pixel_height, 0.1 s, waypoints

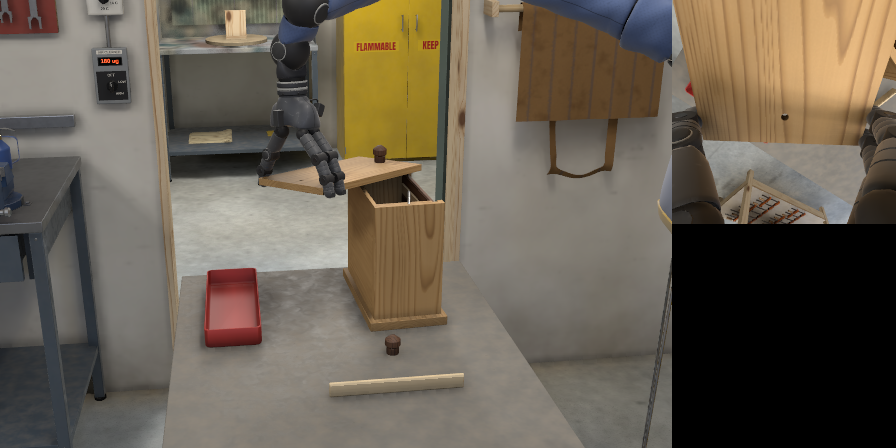R -80 516 1653, 4 99 -11, 73 -10 -67, 152, tips 0 -100 171, 15 100 172, -15 100 172. Base. Camera 797, 0 34 94, 100 1 0

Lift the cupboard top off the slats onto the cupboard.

R280181273505524499500t500523509i500480508m500482507 B500500500
